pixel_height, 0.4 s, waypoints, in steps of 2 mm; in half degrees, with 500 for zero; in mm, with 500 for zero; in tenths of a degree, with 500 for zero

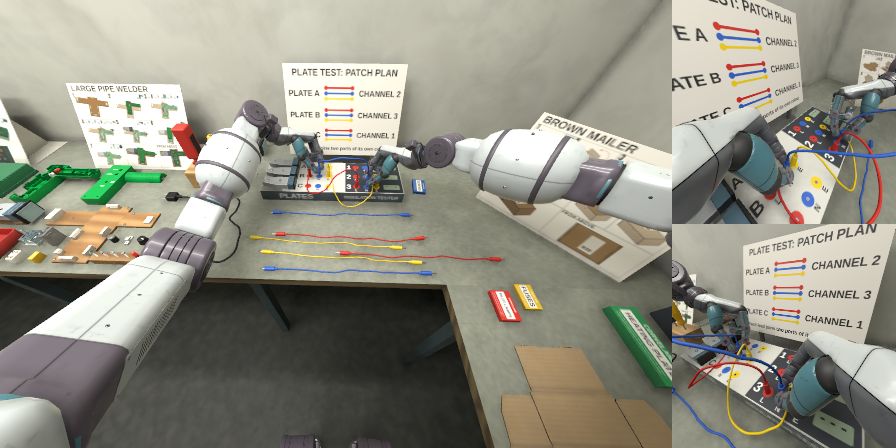R 114 494 600, -58 81 -11, -21 -2 98, 0, tips 21 45 152, 25 71 155, 9 56 78. L -66 489 662, 47 79 -40, -62 -3 -79, 0, tips 23 -44 153, 24 -70 155, 9 -55 79. Base. Camera 1353, 0 78 63, 100 0 0

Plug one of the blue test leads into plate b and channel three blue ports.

R368179428500500500500t503515495i502485495m500500500 L316166430500500499500t500484495i502515495m500500500 B500500500
